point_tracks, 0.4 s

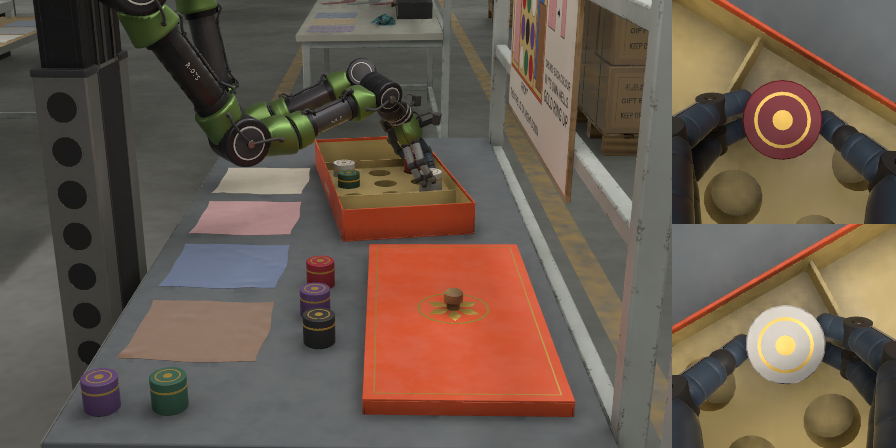R 214 -113 2082, 44 88 18, -30 33 -90, 44, tips 0 -31 145, 12 30 147, -12 31 147. L 193 -170 2242, 41 74 54, 54 28 -80, 44, tips 0 31 145, 12 -30 147, -12 -31 147. Base. Camera 1480, -2 -94 -34
0: (406.6, 126.5, 2.060)
1: (431.5, 169.8, 2.111)
2: (425.7, 177.8, 2.053)
3: (0.000, -0.031, 0.145)
4: (0.012, 0.030, 0.147)
5: (-0.012, 0.031, 0.147)
10: (394.8, 115.0, 2.178)
11: (421.2, 156.9, 2.216)
12: (405.3, 151.2, 2.268)
13: (0.000, 0.031, 0.145)
14: (0.012, -0.030, 0.147)
15: (-0.012, -0.031, 0.147)
base: (0.000, 0.000, 0.000)

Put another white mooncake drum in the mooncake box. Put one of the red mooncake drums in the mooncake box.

0: (406.2, 129.2, 2.063)
1: (430.5, 173.3, 2.107)
2: (426.0, 179.5, 2.063)
3: (0.000, -0.017, 0.142)
4: (0.012, 0.017, 0.144)
5: (-0.012, 0.018, 0.144)
10: (394.6, 117.8, 2.180)
11: (419.1, 158.8, 2.224)
12: (407.0, 154.4, 2.264)
13: (0.000, 0.015, 0.141)
14: (0.012, -0.017, 0.144)
15: (-0.012, -0.018, 0.144)
